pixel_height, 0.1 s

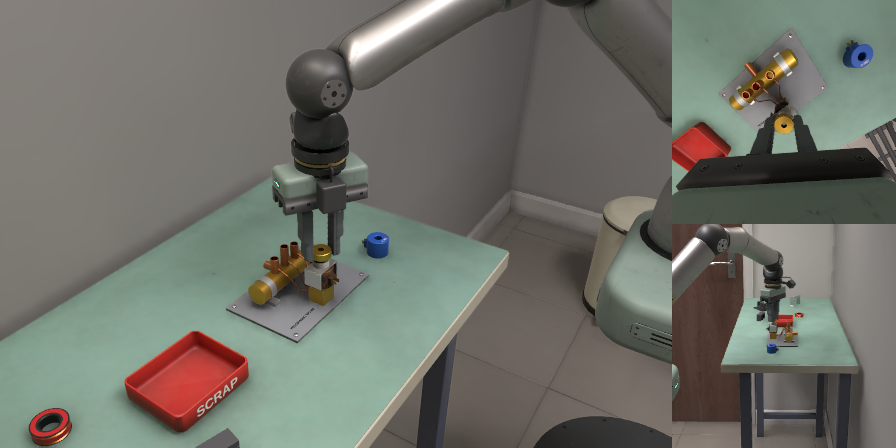R -19 470 716, 0 100 0, 91 0 41, 27. Camera 560, 0 52 86, 100 0 0

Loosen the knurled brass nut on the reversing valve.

R320246090500446499473
